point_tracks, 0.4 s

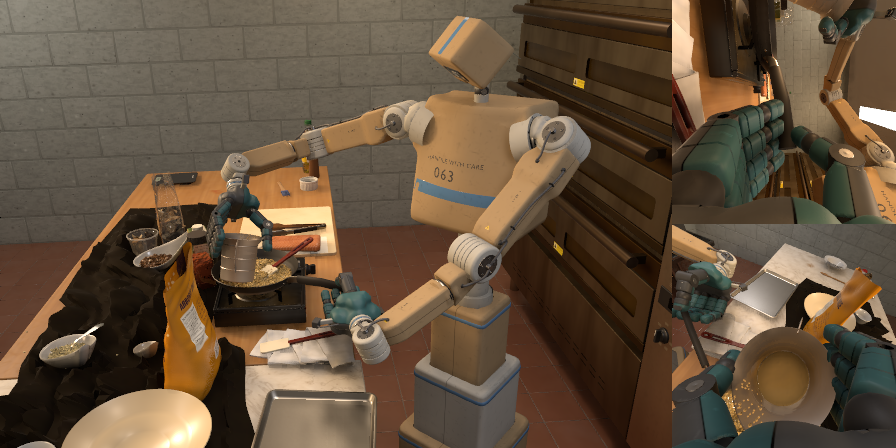R -263 52 1663, 16 82 -54, -93 -6 -36, 113, tips 0 -73 180, 43 65 183, 14 65 183, -14 65 183, -43 65 183. L 15 181 1625, -25 -36 90, -1 -92 -38, 8, tips 0 23 180, 43 -11 183, 14 -11 183, -14 -11 183, -43 -11 183. Camera 953, -3 -92 -38
0: (237.5, 206.8, 1.728)
1: (263.7, 242.8, 1.687)
2: (216.5, 240.6, 1.639)
3: (0.000, -0.073, 0.180)
4: (0.043, 0.065, 0.183)
5: (0.014, 0.065, 0.183)
6: (-0.014, 0.065, 0.183)
7: (-0.043, 0.065, 0.183)
10: (352.8, 311.6, 1.518)
11: (340.3, 285.0, 1.620)
12: (340.5, 294.2, 1.631)
13: (0.000, 0.023, 0.180)
14: (0.043, -0.011, 0.183)
15: (0.014, -0.011, 0.183)
16: (-0.014, -0.011, 0.183)
17: (-0.043, -0.011, 0.183)

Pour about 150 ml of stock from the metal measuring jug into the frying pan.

0: (237.7, 206.4, 1.729)
1: (261.3, 242.3, 1.684)
2: (219.3, 240.1, 1.642)
3: (0.000, -0.051, 0.182)
4: (0.043, 0.056, 0.184)
5: (0.014, 0.055, 0.184)
6: (-0.014, 0.055, 0.184)
7: (-0.043, 0.056, 0.184)
10: (352.8, 311.2, 1.518)
11: (340.5, 286.0, 1.621)
12: (340.6, 292.5, 1.629)
13: (0.000, 0.013, 0.177)
14: (0.043, -0.005, 0.181)
15: (0.014, -0.003, 0.180)
16: (-0.014, -0.003, 0.180)
17: (-0.043, -0.005, 0.181)
